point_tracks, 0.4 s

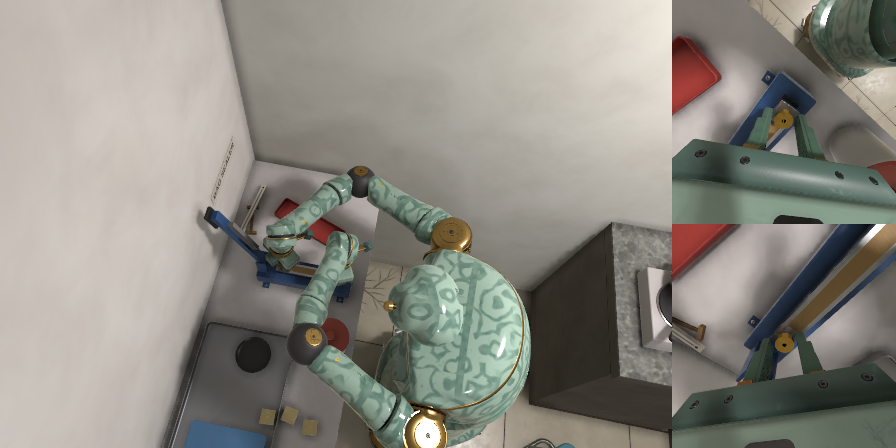R -163 119 1506, -9 43 90, 67 69 -26, 33. L 10 153 1495, -2 44 90, 23 87 -42, 33. Base. Camera 1494, 2 -44 -90
0: (280.4, 247.2, 1.399)
1: (274.8, 256.4, 1.513)
2: (286.2, 269.2, 1.499)
10: (339.8, 259.2, 1.387)
11: (340.6, 282.6, 1.483)
12: (336.4, 266.3, 1.506)
base: (0.000, 0.000, 0.000)

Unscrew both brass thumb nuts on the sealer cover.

0: (280.4, 247.4, 1.399)
1: (278.7, 260.3, 1.510)
2: (282.5, 265.9, 1.503)
10: (339.6, 259.1, 1.387)
11: (338.8, 277.7, 1.490)
12: (337.9, 271.0, 1.499)
